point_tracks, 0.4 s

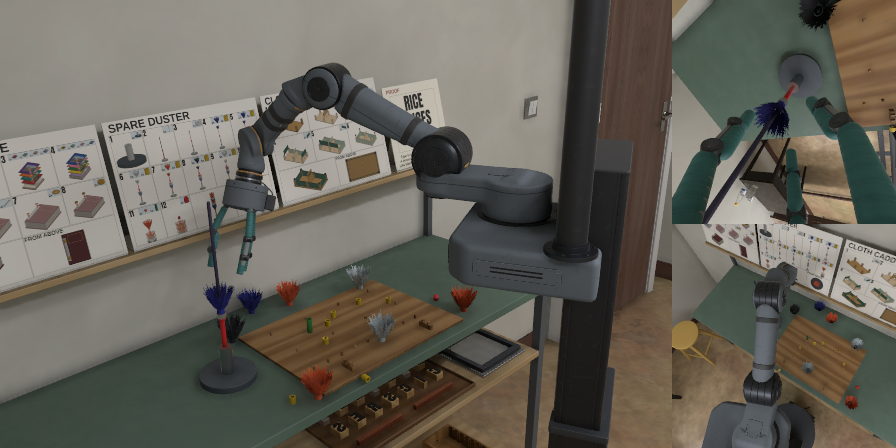R -243 98 1537, -19 98 1, 45 8 89, 81. Base. Camera 888, -4 -94 -35
0: (240.7, 214.6, 1.537)
1: (218.0, 264.4, 1.492)
2: (243.4, 265.4, 1.583)
base: (0.000, 0.000, 0.000)

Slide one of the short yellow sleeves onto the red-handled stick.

0: (262.4, 225.6, 1.553)
1: (247.6, 275.8, 1.547)
2: (259.4, 272.4, 1.598)
